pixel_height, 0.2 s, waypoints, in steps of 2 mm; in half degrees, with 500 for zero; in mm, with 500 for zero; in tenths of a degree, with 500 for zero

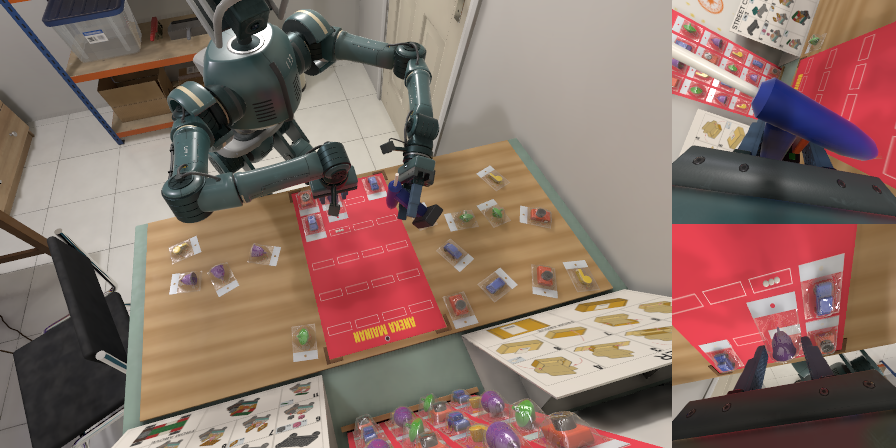R -43 745 531, -6 97 24, -97 0 -24, 47. L 133 667 424, -22 37 -90, -24 87 42, 44. Base. Camera 1661, -4 86 51, 100 5 0

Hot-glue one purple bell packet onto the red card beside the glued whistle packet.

R333204451500500500498 L406212497500501500497 B500500500
